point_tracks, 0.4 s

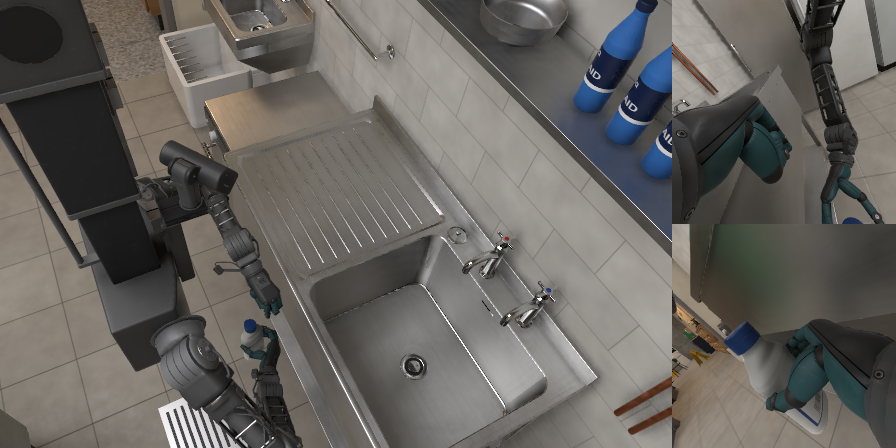R -272 378 1767, -71 -35 61, 68 -57 46, 72, tips 14 4 124, 21 91 125, 4 91 126, -13 86 121. L -199 264 1559, 8 77 63, -67 -43 61, 0, tips 21 -44 80, 17 -48 125, 6 -44 75, -10 -40 66. Camera 2288, 7 -58 -81
0: (276.3, 355.3, 1.694)
1: (242.4, 346.7, 1.746)
2: (263.1, 328.0, 1.788)
3: (0.014, 0.004, 0.124)
4: (0.021, 0.091, 0.125)
5: (0.004, 0.091, 0.126)
6: (-0.013, 0.086, 0.121)
10: (259.9, 284.6, 1.483)
11: (264.7, 311.7, 1.565)
12: (268.8, 315.3, 1.553)
13: (0.021, -0.044, 0.080)
14: (0.017, -0.048, 0.125)
15: (0.006, -0.044, 0.075)
16: (-0.010, -0.040, 0.066)

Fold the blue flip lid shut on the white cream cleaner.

0: (276.6, 359.8, 1.724)
1: (245.0, 349.6, 1.780)
2: (262.0, 334.2, 1.815)
3: (0.018, 0.047, 0.116)
4: (0.021, 0.066, 0.123)
5: (0.004, 0.078, 0.123)
6: (-0.013, 0.079, 0.121)
10: (260.4, 291.4, 1.514)
11: (265.1, 317.5, 1.596)
12: (269.1, 321.1, 1.584)
15: (0.006, -0.043, 0.075)
